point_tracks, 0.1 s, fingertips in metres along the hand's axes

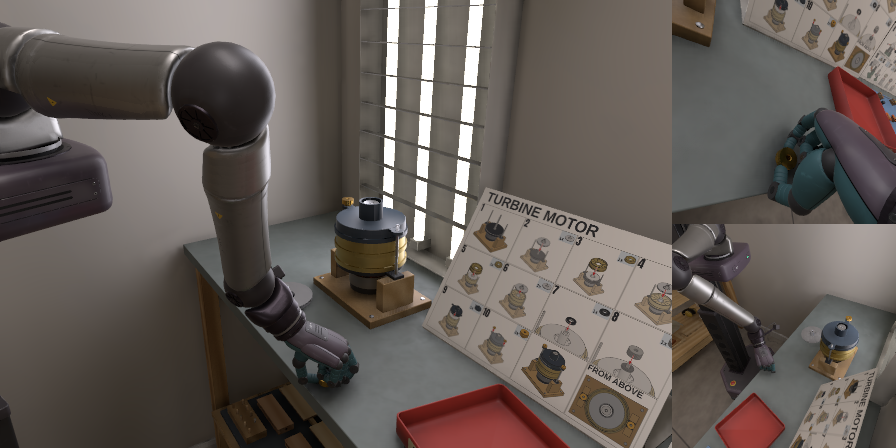R -16 273 876, 1 93 37, 100 -1 0, 10, tips 18 29 106, 18 64 108, 6 45 62, -10 42 56, -22 42 51. Base. Camera 572, -1 -93 -37
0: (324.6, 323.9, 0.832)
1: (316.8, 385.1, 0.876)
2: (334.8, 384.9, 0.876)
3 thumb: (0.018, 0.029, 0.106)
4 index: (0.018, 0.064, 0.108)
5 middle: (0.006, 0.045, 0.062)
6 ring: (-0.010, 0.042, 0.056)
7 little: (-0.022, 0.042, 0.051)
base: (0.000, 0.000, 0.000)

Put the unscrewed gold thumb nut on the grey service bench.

0: (324.6, 323.7, 0.832)
1: (317.2, 384.9, 0.876)
2: (334.2, 384.7, 0.876)
3 thumb: (0.018, 0.028, 0.106)
4 index: (0.018, 0.063, 0.108)
7 little: (-0.021, 0.041, 0.052)
